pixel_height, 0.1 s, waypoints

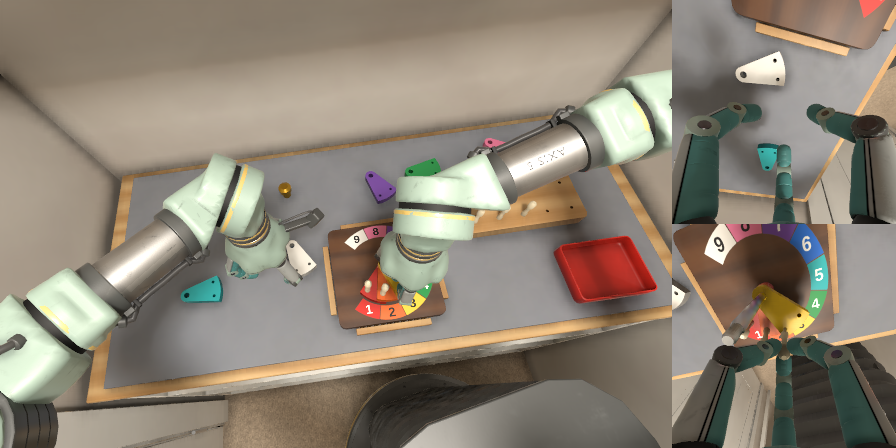R 81 557 163, -1 100 -3, 79 -1 -61, 7, tips 0 -11 146, 11 6 145, -9 5 146. L -138 565 195, 0 100 0, 77 0 -63, 55, tips 0 36 146, 31 -18 146, -31 -18 146. Base. Camera 683, -5 90 43, 100 5 0

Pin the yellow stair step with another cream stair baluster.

R400281112500500500493t500511494i486492491m514492491 L272264118500500500501t500499500i500500500m501500500 B500500500
